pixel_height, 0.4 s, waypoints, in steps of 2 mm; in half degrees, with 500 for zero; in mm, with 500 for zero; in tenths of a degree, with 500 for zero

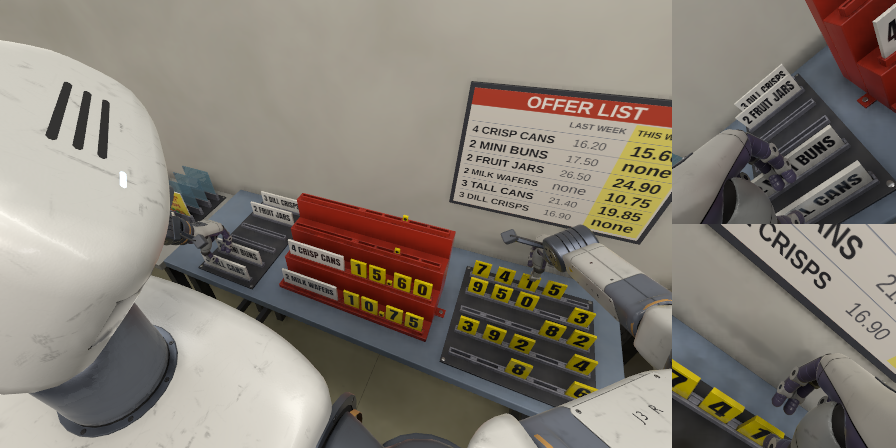R 427 683 545, 2 100 3, 44 -4 90, 26, tips 15 26 124, 24 67 125, 6 68 125, -10 40 66, -21 39 60. L -371 685 656, 2 100 3, -44 4 -90, 26, tips 15 -26 124, 24 -67 126, 7 -67 125, -10 -40 66, -22 -39 59. Base. Camera 1571, -5 67 74, 100 8 0

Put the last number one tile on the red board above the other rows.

R531273436500500500488t500506500i500492500m500493500r500500500l500500500 L219252443500500500501t500500500i500500500r500500500l500500500
